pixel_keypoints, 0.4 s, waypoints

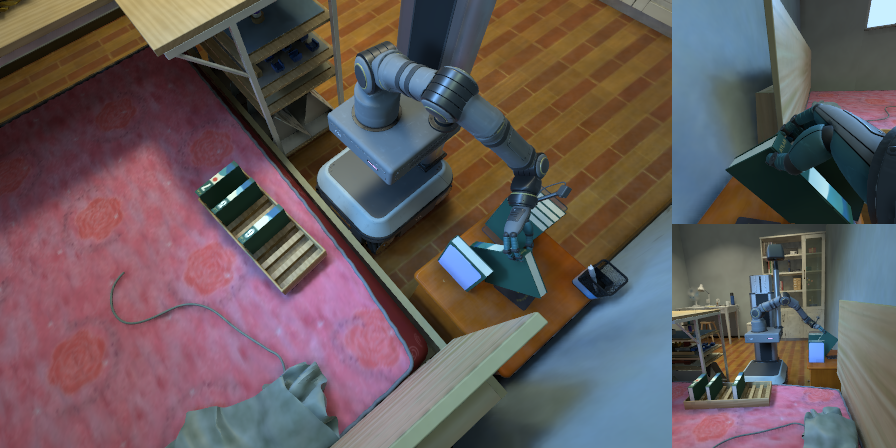R 461 73 817, 37 90 22, -85 43 -30, 21, tips 13 22 104, 18 56 105, 3 56 106. Base. Camera 1135, -8 -39 -92

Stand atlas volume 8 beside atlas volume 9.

R659483532674544528667551532t502527489i499483494m500490496
